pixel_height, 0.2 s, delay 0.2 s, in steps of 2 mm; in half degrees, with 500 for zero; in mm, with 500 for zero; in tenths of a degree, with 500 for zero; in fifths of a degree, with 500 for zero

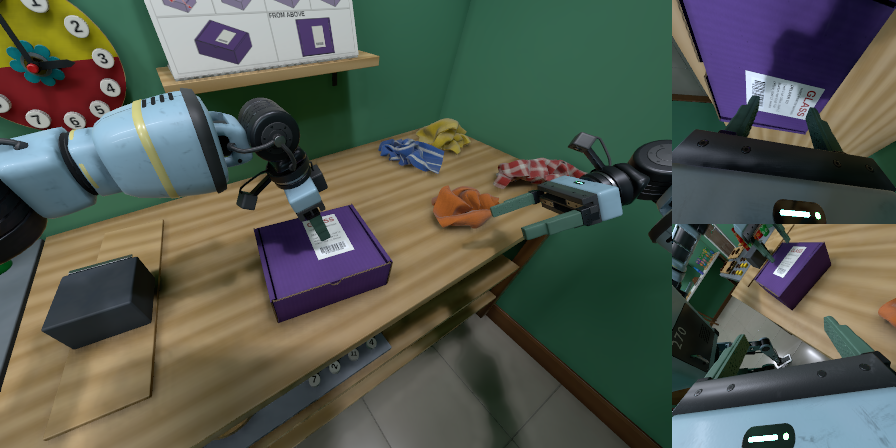R 311 305 337, -90 43 -6, 13 40 91, 105. L -37 349 380, 27 95 13, -37 -2 93, 66. Base. Head 0 43. Camera 1248, 0 68 73, 100 0 0

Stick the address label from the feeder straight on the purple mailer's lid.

R512219472500500500500 L268218471500500500500 B500500500 E499500
